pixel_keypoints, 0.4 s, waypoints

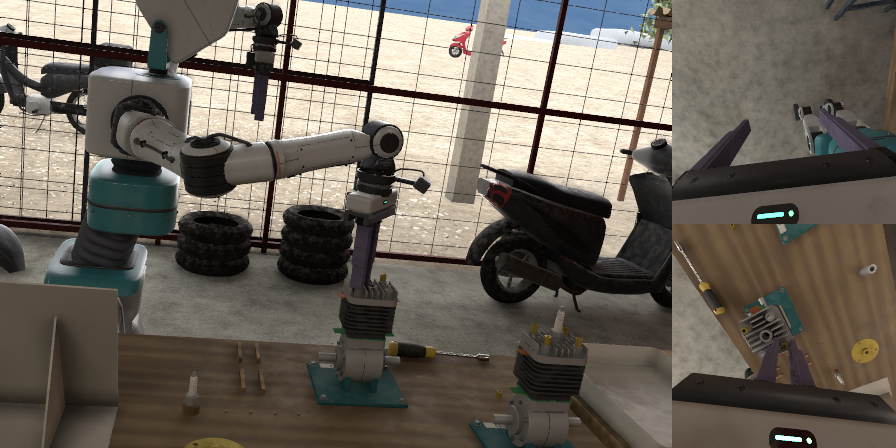R 44 102 1338, -13 96 24, -43 16 -89, 17. L -214 -302 2002, -14 96 24, 18 26 -95, 128. Base. Camera 638, 14 -96 -24

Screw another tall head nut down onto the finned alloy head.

R533487500525579495521584506 L426267500 B500500500
